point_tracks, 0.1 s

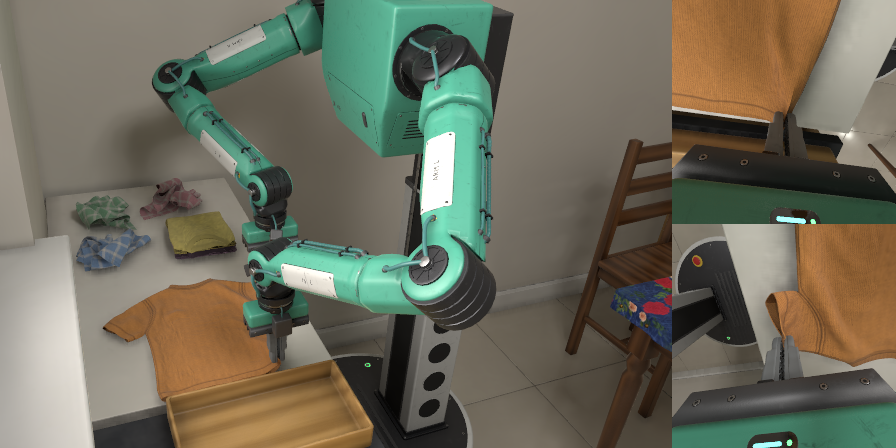R -144 104 1419, -5 86 50, -92 16 -36, 3. L -111 246 1224, -3 87 50, 92 -17 35, 4. Base. Camera 1633, 7 -87 -49
0: (269.1, 222.9, 1.359)
1: (274.3, 269.3, 1.423)
2: (264.4, 271.2, 1.415)
10: (274.8, 301.9, 1.164)
11: (281.9, 351.5, 1.228)
12: (270.0, 354.6, 1.220)
base: (0.000, 0.000, 0.000)

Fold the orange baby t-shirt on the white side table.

0: (258.1, 217.0, 1.342)
1: (265.8, 263.7, 1.408)
2: (256.1, 265.8, 1.400)
10: (268.1, 300.4, 1.157)
11: (278.3, 349.6, 1.222)
12: (266.8, 352.9, 1.215)
